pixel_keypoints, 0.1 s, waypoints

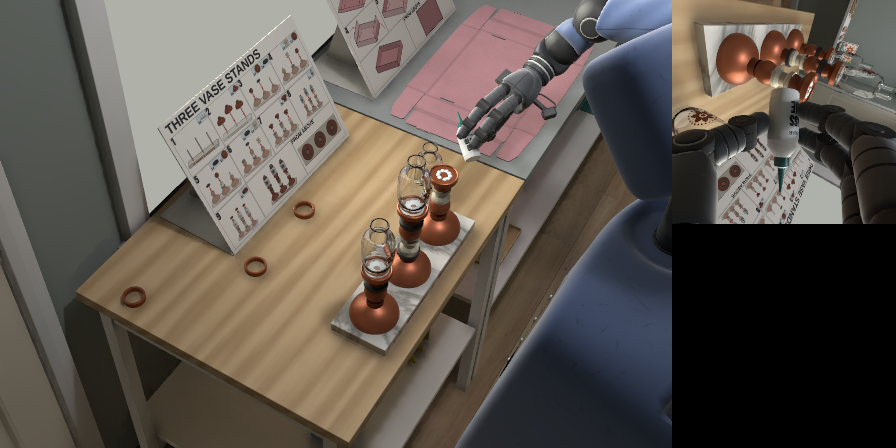R 264 -164 1791, -70 71 -12, -11 -26 -96, 26, tips 0 -26 176, 15 22 178, -15 23 178. Base. Camera 1399, 1 -67 -74

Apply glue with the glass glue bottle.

R681311518638375517642373524t500509497i500495499m500493498 B500500500
